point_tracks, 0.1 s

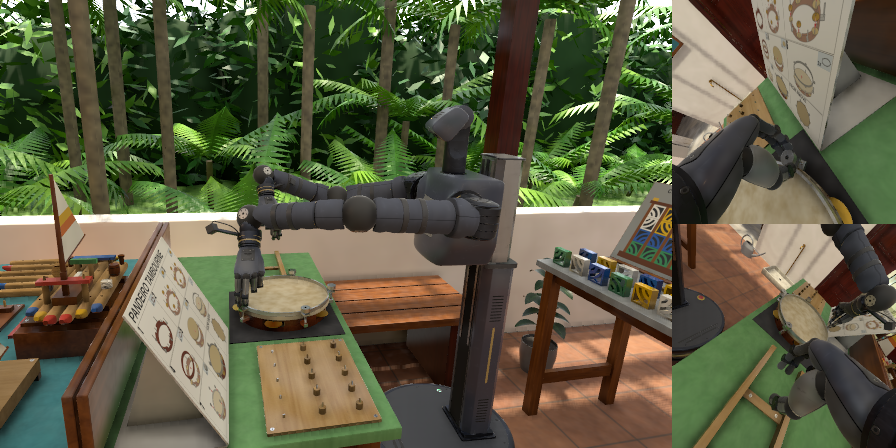R -220 36 1577, -4 96 26, 36 26 -89, 38, tips 15 20 124, 24 73 125, 6 73 125, -10 40 66, -22 39 59. L -244 198 1168, -4 96 26, -14 -26 95, 16, tips 15 -31 124, 24 -62 126, 6 -62 125, -10 -43 56, -22 -42 51. Base. Camera 581, 4 -96 -26
0: (273.3, 200.0, 1.545)
1: (271.2, 230.8, 1.603)
2: (275.2, 235.4, 1.551)
3: (0.015, 0.020, 0.124)
4: (0.024, 0.073, 0.125)
5: (0.006, 0.073, 0.125)
6: (-0.010, 0.040, 0.066)
7: (-0.022, 0.039, 0.059)
10: (241.6, 255.3, 1.137)
11: (242.5, 295.5, 1.185)
12: (241.7, 301.4, 1.151)
13: (0.015, -0.031, 0.124)
14: (0.024, -0.062, 0.126)
15: (0.006, -0.062, 0.125)
16: (-0.010, -0.043, 0.056)
17: (-0.022, -0.042, 0.051)
base: (0.000, 0.000, 0.000)

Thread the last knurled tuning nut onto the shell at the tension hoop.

5: (0.006, 0.074, 0.125)
6: (-0.010, 0.040, 0.067)
7: (-0.021, 0.039, 0.059)
10: (241.5, 256.8, 1.138)
11: (242.3, 298.2, 1.179)
12: (241.8, 301.6, 1.159)
13: (0.017, -0.046, 0.119)
14: (0.022, -0.053, 0.123)
15: (0.006, -0.056, 0.122)
16: (-0.011, -0.042, 0.056)
